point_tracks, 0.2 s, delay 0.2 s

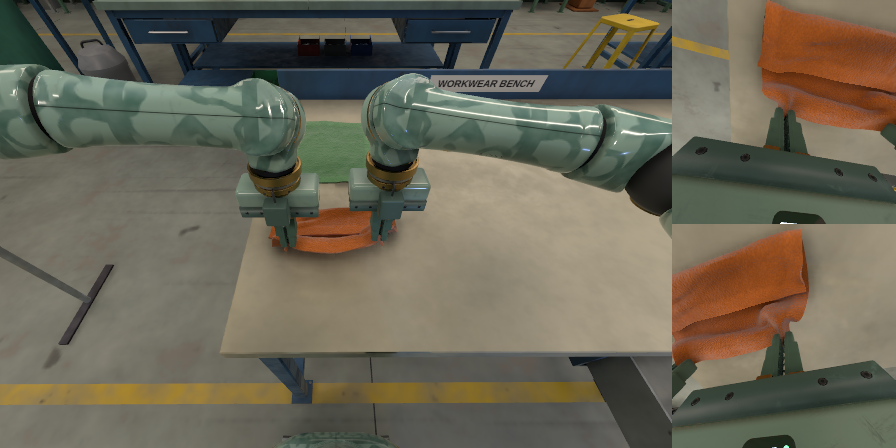R 75 15 469, 0 69 73, 100 -1 1, 4. L -81 25 460, -1 69 73, 100 0 1, 4. Base. Head 0 52. Camera 1265, 0 -62 -78
0: (388.1, 175.4, 0.382)
1: (371.2, 231.7, 0.469)
2: (385.0, 231.5, 0.470)
10: (276.8, 181.3, 0.373)
11: (294.3, 237.4, 0.461)
12: (280.4, 237.5, 0.460)
base: (0.000, 0.000, 0.000)
head: (-0.001, 0.899)

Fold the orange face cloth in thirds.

0: (382.1, 147.4, 0.425)
1: (369.4, 208.5, 0.502)
2: (380.2, 208.4, 0.502)
10: (283.3, 152.2, 0.418)
11: (295.7, 213.5, 0.495)
12: (284.7, 213.4, 0.494)
